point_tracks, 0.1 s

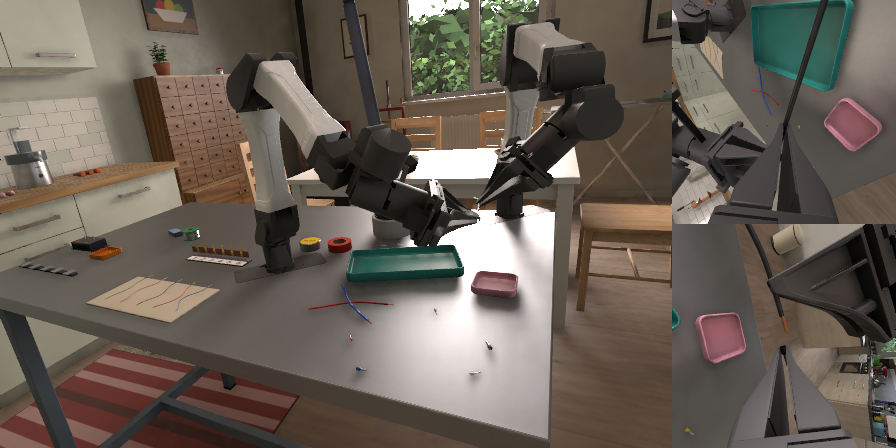R 217 -11 649, 94 34 3, 31 -82 -48, 6. L 253 -41 698, -66 71 25, 72 69 -4, 4. Camera 346, -11 -95 -30
0: (400.2, 190.1, 0.646)
1: (466.4, 222.6, 0.655)
2: (474.1, 209.0, 0.642)
10: (536.4, 147.0, 0.668)
11: (486.8, 204.1, 0.698)
12: (476.6, 194.6, 0.699)

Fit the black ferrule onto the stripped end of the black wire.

0: (399.9, 189.4, 0.646)
1: (466.5, 220.1, 0.656)
2: (473.2, 208.4, 0.645)
10: (535.6, 146.1, 0.669)
11: (484.7, 202.1, 0.700)
12: (476.1, 193.8, 0.701)
